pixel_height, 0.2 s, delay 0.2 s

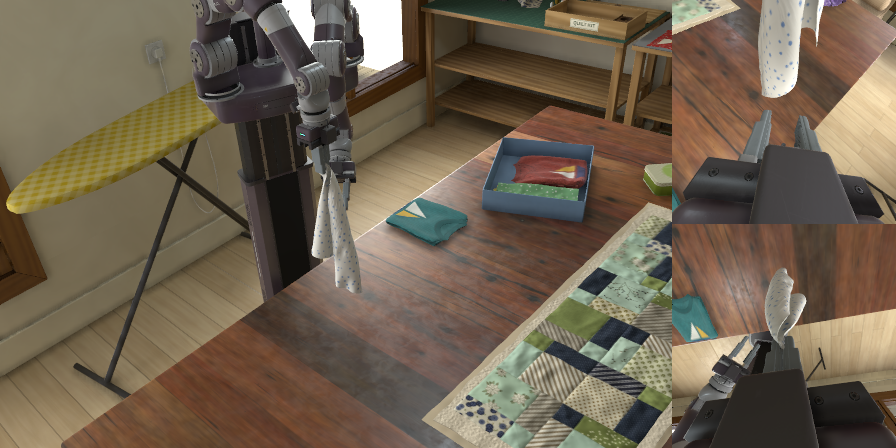R -101 791 1410, 1 100 -1, -69 0 -72, 4. L -82 1007 1571, -9 64 -76, -99 0 12, 34. Base. Camera 1214, -5 56 83, 100 9 0

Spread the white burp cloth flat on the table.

R321166423500500500496 L337204208 B500500500
